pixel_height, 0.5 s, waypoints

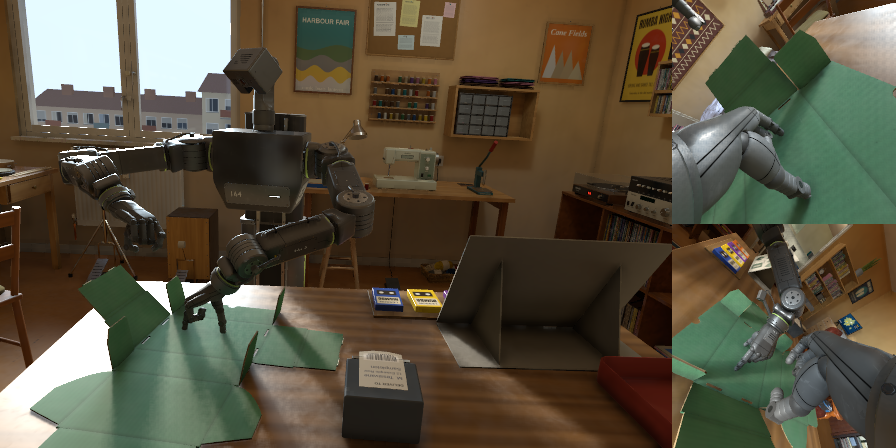R -389 324 926, 14 97 -21, 92 -20 -32, 23, tips 13 14 91, 13 64 92, 5 37 62, -9 34 55, -18 33 51. L -263 480 907, -1 100 0, 100 1 -7, 50, tips 12 4 104, 12 -80 106, 5 -37 57, -8 -34 51, -18 -33 46. Base. Camera 494, 1 25 97, 100 -6 0

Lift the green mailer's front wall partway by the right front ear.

R175252135513476500491t501505500i502490500m500500500r500500500l500500499 L203330003500500499485t500495501i500502500m500500497r500500497l500499498 B500500500
